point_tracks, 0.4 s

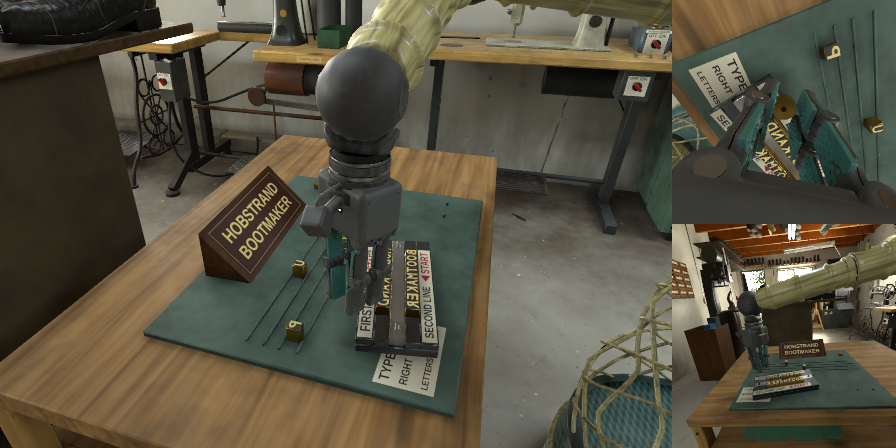R 23 76 556, -1 86 51, -59 -42 69, 23. Base. Camera 432, 0 -86 -50
0: (357.5, 197.4, 0.494)
1: (365.7, 295.4, 0.541)
2: (343.6, 277.2, 0.571)
base: (0.000, 0.000, 0.000)

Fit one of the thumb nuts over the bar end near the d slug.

0: (405.5, 211.8, 0.487)
1: (413.8, 306.9, 0.537)
2: (383.2, 293.9, 0.558)
base: (0.000, 0.000, -0.001)
